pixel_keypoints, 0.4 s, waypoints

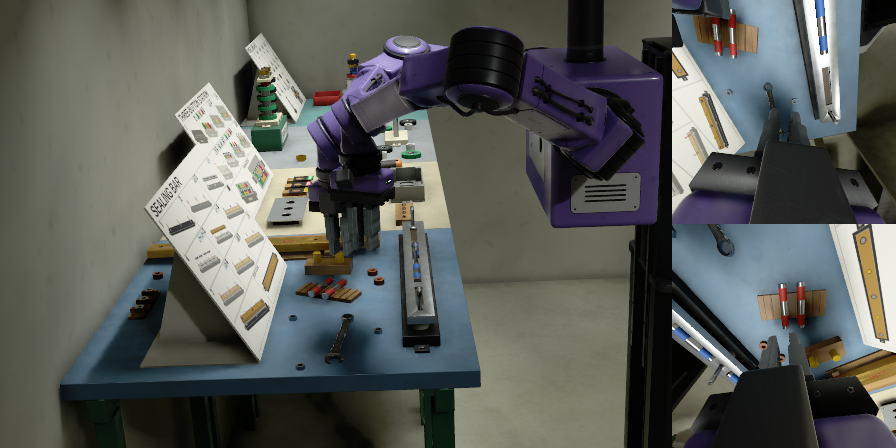R 10 42 1700, 8 95 31, -92 -5 40, 16. L 48 29 1532, 6 95 31, 87 10 -48, 16. Base. Camera 655, -6 -95 -31

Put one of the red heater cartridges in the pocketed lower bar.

R478477501493572499476569501 L524420500 B500500500
